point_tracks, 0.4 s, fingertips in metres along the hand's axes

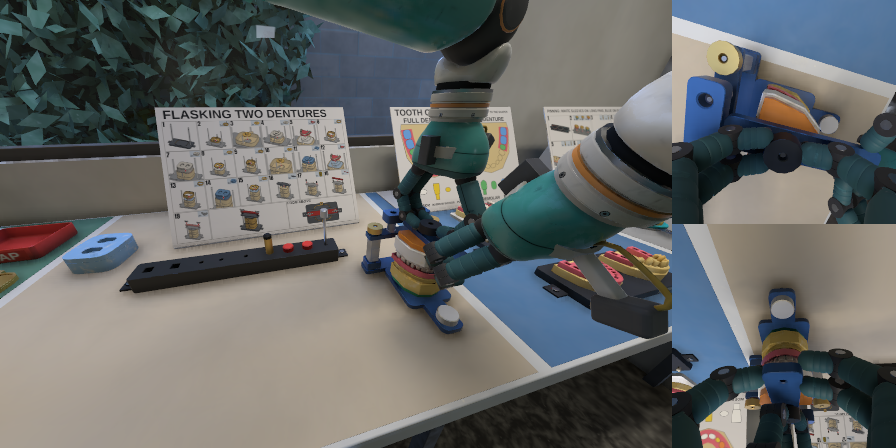R 151 54 270, -13 51 85, -97 13 -22, 25, tips 0 -23 129, 12 19 131, -12 20 130. L 135 12 322, 0 89 46, 46 41 -79, 20, tips 0 20 128, 12 -16 129, -12 -18 130. Base. Head 0 28. Camera 1070, 0 -88 -47
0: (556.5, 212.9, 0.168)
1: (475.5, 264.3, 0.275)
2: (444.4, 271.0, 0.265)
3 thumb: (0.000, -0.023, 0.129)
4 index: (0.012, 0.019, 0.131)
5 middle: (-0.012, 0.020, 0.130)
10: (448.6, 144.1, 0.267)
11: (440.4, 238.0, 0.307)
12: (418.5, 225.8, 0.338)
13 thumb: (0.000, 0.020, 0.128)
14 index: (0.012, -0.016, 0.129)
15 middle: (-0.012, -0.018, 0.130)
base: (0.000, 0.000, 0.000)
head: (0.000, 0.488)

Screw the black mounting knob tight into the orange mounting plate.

0: (556.6, 212.6, 0.168)
1: (470.6, 265.3, 0.273)
2: (449.7, 269.7, 0.267)
3 thumb: (0.000, -0.018, 0.128)
4 index: (0.012, 0.015, 0.129)
5 middle: (-0.012, 0.014, 0.128)
10: (449.2, 144.1, 0.267)
11: (439.9, 237.9, 0.307)
12: (420.0, 225.9, 0.338)
13 thumb: (0.000, 0.021, 0.128)
14 index: (0.012, -0.017, 0.130)
15 middle: (-0.012, -0.018, 0.131)
